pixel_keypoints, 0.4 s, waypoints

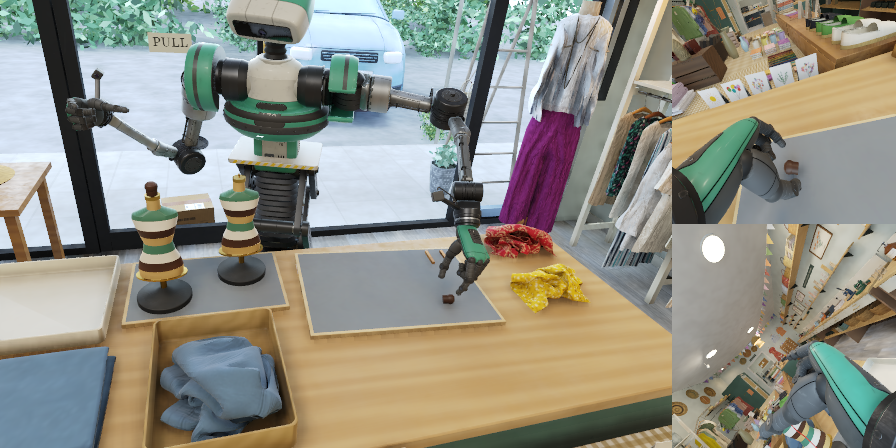R -550 -269 1081, 80 19 -57, -59 13 -80, 72, tips 15 -12 123, 15 105 124, 6 44 75, -10 40 66, -22 39 59. L 274 137 1099, -39 87 32, -41 -47 78, 35, tips 15 -12 124, 15 -80 125, 7 -44 74, -10 -40 66, -21 -39 59. Base. Camera 697, 7 -88 -48

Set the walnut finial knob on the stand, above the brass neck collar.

R240323500282328497246325503t500500500i500500501m500500500r500500500l500500501 L647529496609575503619599494t500500500i500499500m500500500r500501500l500500500 B500500500
